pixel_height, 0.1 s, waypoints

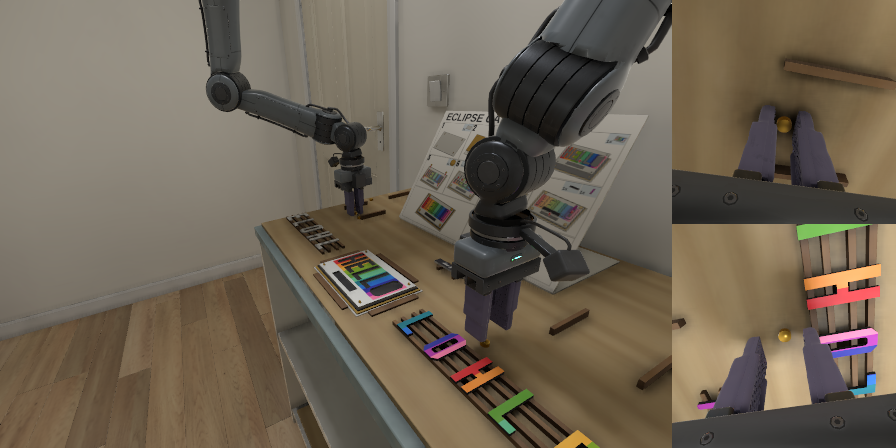R 178 298 345, 0 100 0, -90 0 -43, 34. L 29 324 883, 0 100 0, 90 0 43, 18. Base. Camera 348, -3 38 92, 100 8 0

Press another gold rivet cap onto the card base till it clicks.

R487321051501500499500 L354209025500501500482 B500500500
